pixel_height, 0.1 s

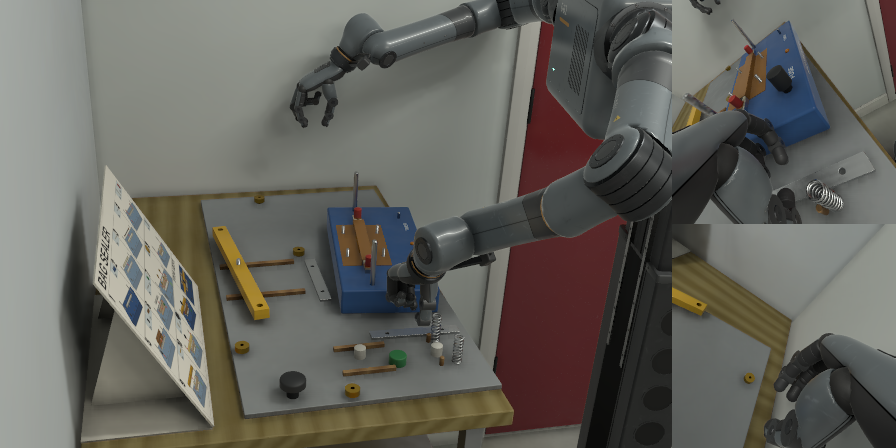R -28 630 1831, 0 100 0, -100 0 -3, 30, tips 16 24 123, 26 70 125, 6 69 125, -13 40 67. L 162 793 1273, 1 100 -1, 37 -1 -93, 13, tips 17 -25 108, 26 -67 109, 6 -44 75, -13 -40 66. Base. Camera 840, 1 44 90, 100 -3 0

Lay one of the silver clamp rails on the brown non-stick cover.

R314119209500500500499t500500500i500501500m500500500r500500500 L412316044499503501499t500500500i500500500m500500500r500500500 B500500500
